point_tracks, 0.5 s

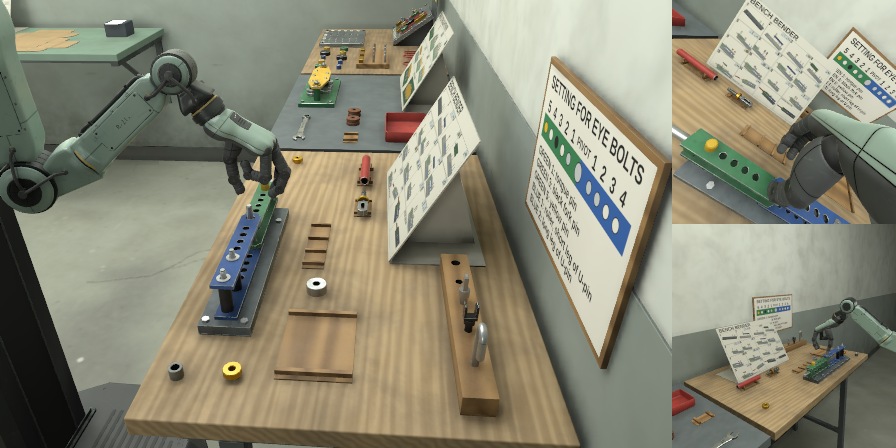R -157 -74 1084, 1 86 51, 100 4 -8, 47, tips 20 23 149, 31 89 150, 8 91 150, -13 48 79. Base. Camera 626, -1 -86 -50
0: (250.3, 127.9, 1.023)
1: (238.7, 185.0, 1.087)
2: (272.2, 186.1, 1.082)
3: (0.020, 0.023, 0.149)
4: (0.031, 0.089, 0.150)
5: (0.008, 0.091, 0.150)
6: (-0.013, 0.048, 0.079)
base: (0.000, 0.000, 0.000)

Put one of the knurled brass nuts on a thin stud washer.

0: (265.4, 104.8, 1.129)
1: (256.8, 158.0, 1.193)
2: (281.9, 158.7, 1.188)
3: (0.020, 0.028, 0.148)
4: (0.031, 0.083, 0.150)
5: (0.008, 0.084, 0.149)
6: (-0.013, 0.048, 0.078)
